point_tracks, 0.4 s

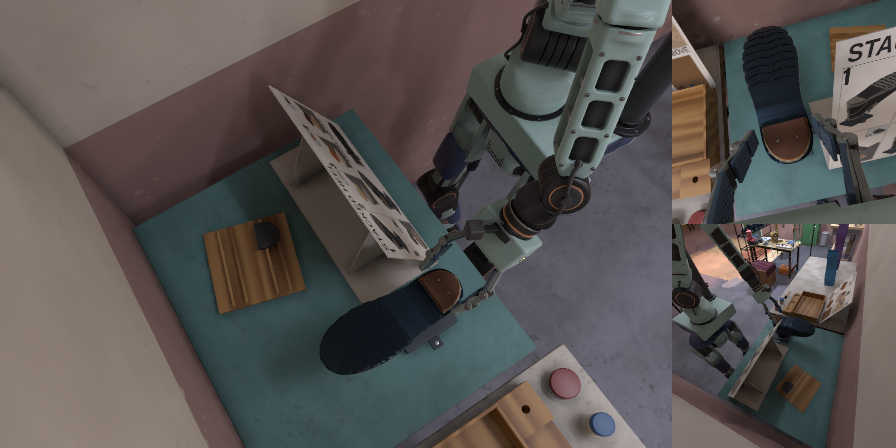R 192 105 956, -47 58 67, -53 -79 31, 82. Base. Camera 1130, -3 -39 -92
0: (488.7, 244.9, 0.876)
1: (461.7, 307.0, 0.940)
2: (427.0, 259.3, 0.972)
base: (0.000, 0.000, 0.000)

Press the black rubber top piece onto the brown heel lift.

0: (489.0, 243.5, 0.863)
1: (461.8, 306.5, 0.927)
2: (426.6, 258.2, 0.959)
